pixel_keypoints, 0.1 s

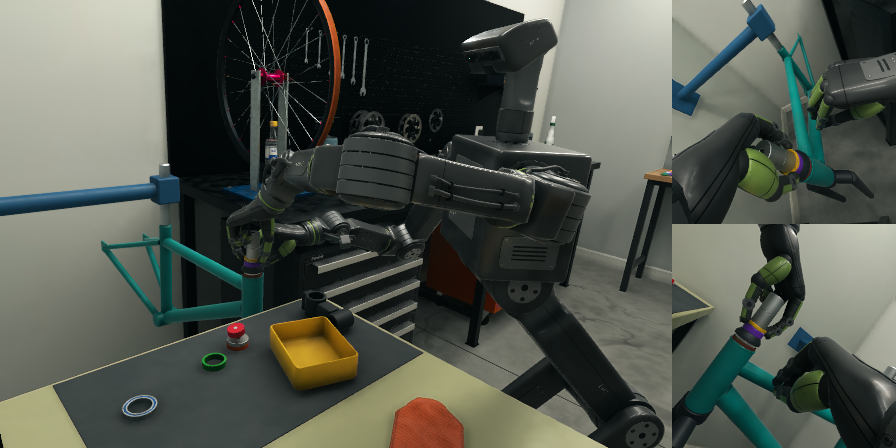R -180 90 1052, -65 74 -18, -55 -62 -56, 0, tips 15 41 124, 21 51 126, 4 50 125, -12 51 122, -28 53 109. L -172 66 954, -7 96 29, 84 21 -49, 29, tips 15 -25 124, 24 -69 125, 6 -70 125, -9 -40 63, -21 -39 57. Base. Camera 414, 6 -96 -28

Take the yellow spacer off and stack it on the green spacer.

R456500500t501503499i499497499m500499500r500500500l500501500 L418451495423537500411532492t501493498i499504499m500504499r500500498l500499498 B500500500
